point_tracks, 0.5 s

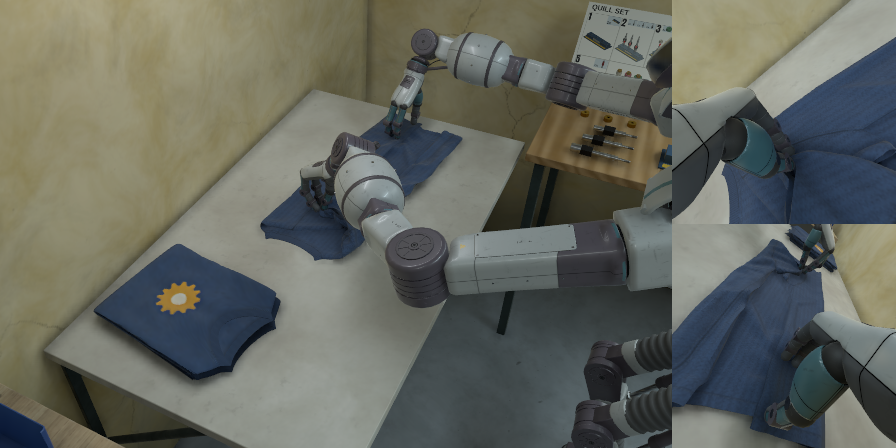R 213 -302 2096, 0 75 67, -65 51 -56, 74, tips 21 10 153, 29 105 155, 6 105 155. L -41 -56 1811, 1 75 66, 81 38 -44, 0, tips 21 -48 155, 30 -65 156, 6 -62 155. Base. Camera 1989, -1 -75 -66
0: (406.4, 91.2, 2.016)
1: (412.7, 118.8, 2.122)
2: (394.6, 131.7, 2.069)
3: (0.021, 0.010, 0.153)
4: (0.029, 0.105, 0.155)
5: (0.006, 0.105, 0.155)
10: (318.8, 165.5, 1.732)
11: (322.8, 203.3, 1.806)
12: (316.8, 200.5, 1.815)
13: (0.021, -0.048, 0.155)
14: (0.030, -0.065, 0.156)
15: (0.006, -0.062, 0.155)
base: (0.000, 0.000, 0.000)

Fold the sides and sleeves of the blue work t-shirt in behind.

0: (411.7, 92.8, 2.008)
1: (417.8, 120.4, 2.114)
2: (399.7, 133.5, 2.061)
3: (0.022, 0.010, 0.153)
10: (318.8, 165.5, 1.732)
11: (322.8, 203.3, 1.807)
12: (316.8, 200.5, 1.815)
13: (0.022, -0.063, 0.150)
14: (0.029, -0.055, 0.152)
15: (0.006, -0.058, 0.153)
